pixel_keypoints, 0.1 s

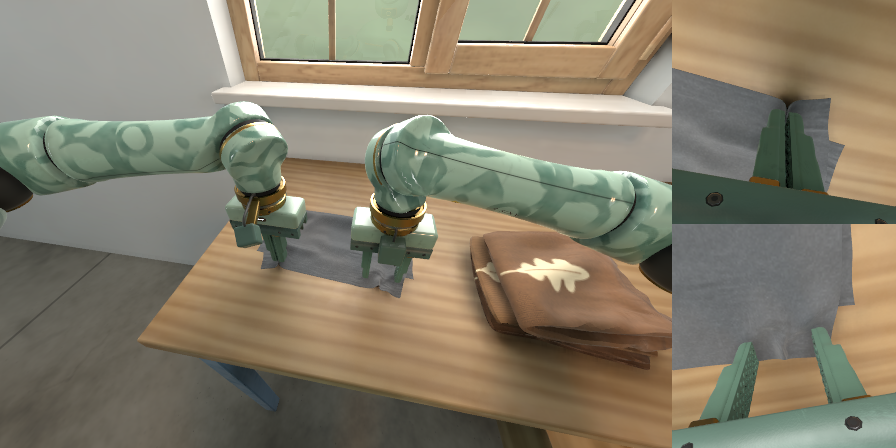R 79 82 386, 1 73 68, 99 11 -13, 44. L -106 55 416, 0 73 68, -98 -13 15, 2. Base. Head 12 43. Camera 1134, 0 -73 -68

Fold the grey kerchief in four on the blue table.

R556494498 L432470500441544501449546503 B500500500
